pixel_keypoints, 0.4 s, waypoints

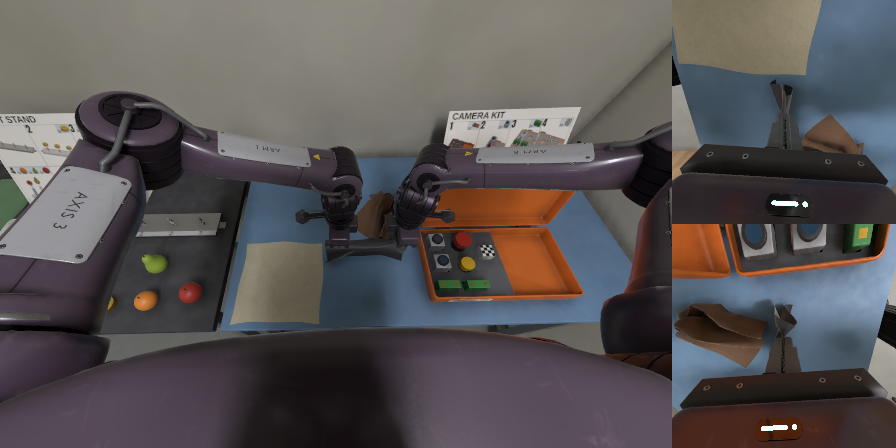R 172 44 686, 0 48 88, 1 88 -48, 2. L 8 45 685, 0 47 88, 0 -88 47, 2. Base. Head -3 58. Camera 725, 0 -52 -85

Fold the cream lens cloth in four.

R571514500559531504560538512 L503513500502531505502538513 B500500500 E500500
